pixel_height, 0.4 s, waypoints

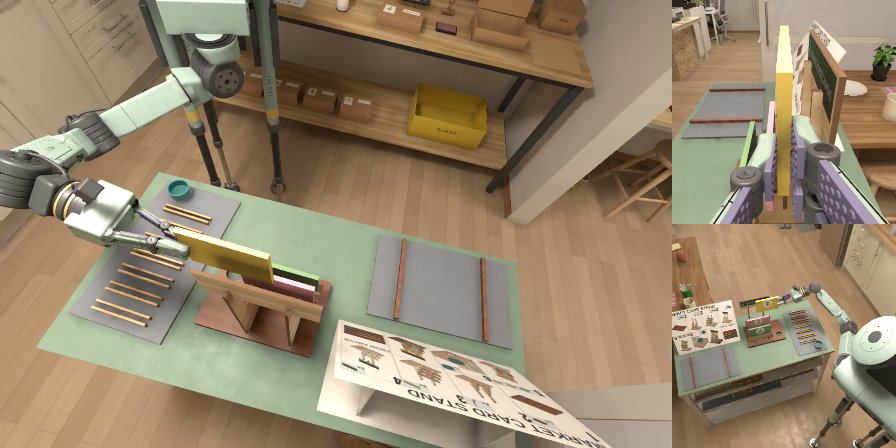R -203 483 236, 93 28 -25, -26 0 -97, 8. Base. Camera 762, 9 85 51, 99 -10 0

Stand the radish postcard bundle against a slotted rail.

R214274221500500500492 B500500500
